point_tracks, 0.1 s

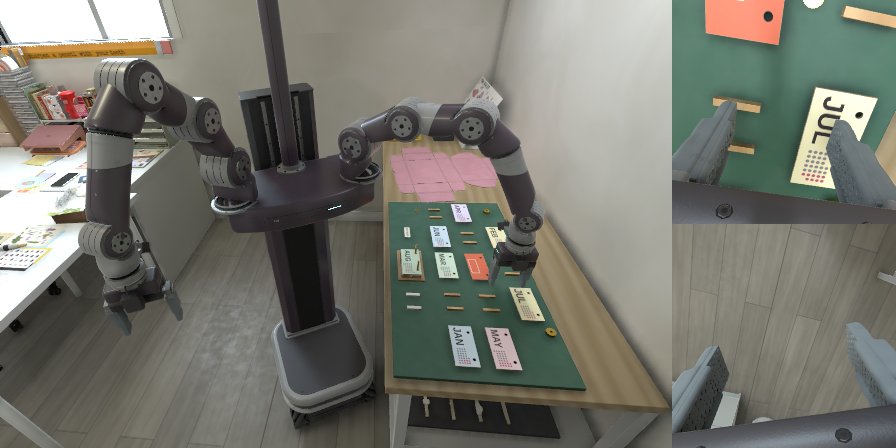R -393 206 745, 5 80 60, 94 -24 23, 94. L 489 161 993, 5 81 59, 99 2 -11, 72. Base. Camera 1621, -5 -80 -59
0: (129.5, 279.4, 0.674)
1: (123.4, 326.8, 0.732)
2: (179.9, 310.9, 0.759)
10: (516.8, 247.0, 0.922)
11: (522.8, 279.8, 0.988)
12: (489.0, 278.4, 0.998)
base: (0.000, 0.000, 0.000)

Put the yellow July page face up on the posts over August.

0: (129.5, 279.4, 0.674)
1: (123.4, 326.8, 0.732)
2: (180.0, 310.9, 0.759)
10: (532.4, 253.1, 0.908)
11: (537.9, 285.9, 0.973)
12: (503.3, 284.6, 0.984)
